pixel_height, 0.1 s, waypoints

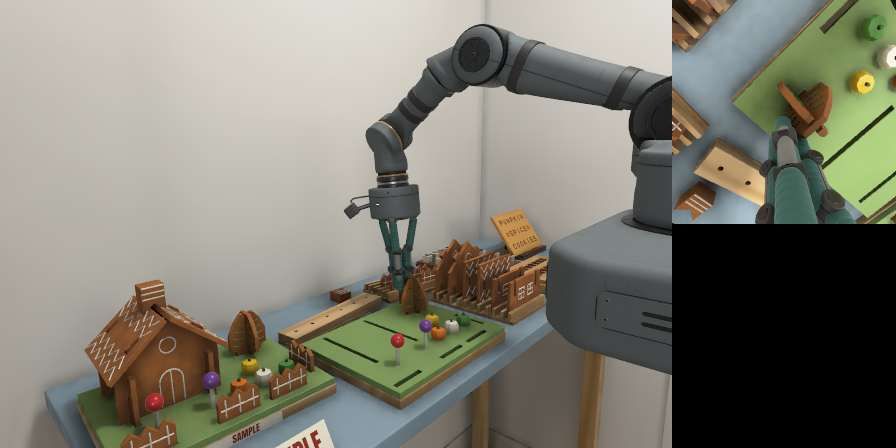R 123 302 886, 6 99 -8, 68 -10 -73, 9. Base. Camera 381, -1 19 98, 100 4 0

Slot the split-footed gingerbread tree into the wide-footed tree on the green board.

R400282079500500500510 B500500500
